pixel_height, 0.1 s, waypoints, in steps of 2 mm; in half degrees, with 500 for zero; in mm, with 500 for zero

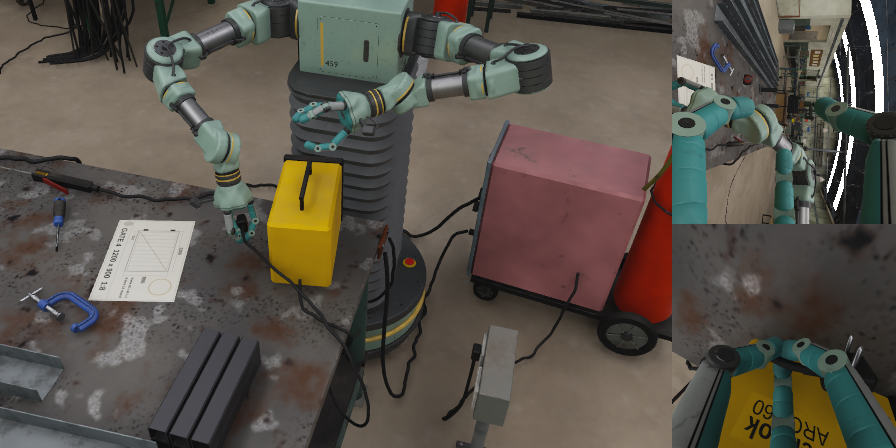R -226 1149 1259, 14 96 -25, 31 20 93, 0, tips 0 -8 145, 2 2 145, -9 4 146. L -62 836 1274, -92 14 -37, 7 -86 -51, 62, tips 0 39 146, 34 -19 146, -34 -19 147. Camera 2003, 0 66 75, 100 -1 0

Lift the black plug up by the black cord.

R242217462497499500500t500501500i502501499m504499498 L304126584t500500501i500501501m500500500
